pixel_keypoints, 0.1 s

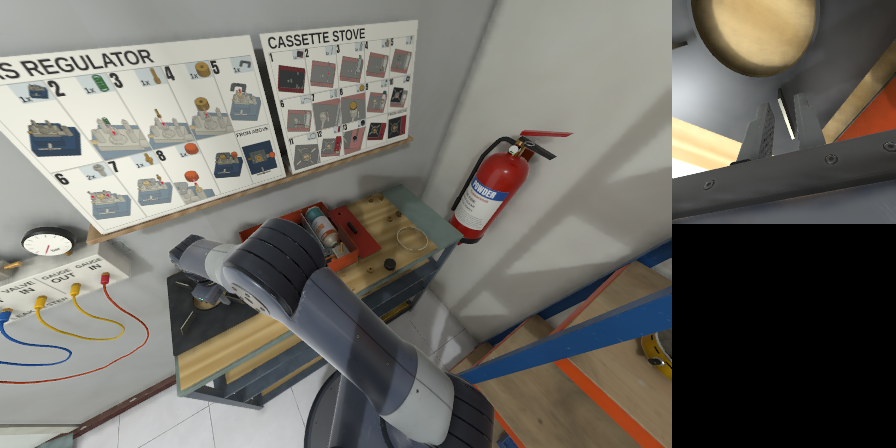R -321 215 670, 0 66 75, 26 -72 64, 23. Base. Camera 1497, 0 -67 -75

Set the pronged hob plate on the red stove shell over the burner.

R378580517391619515398599514
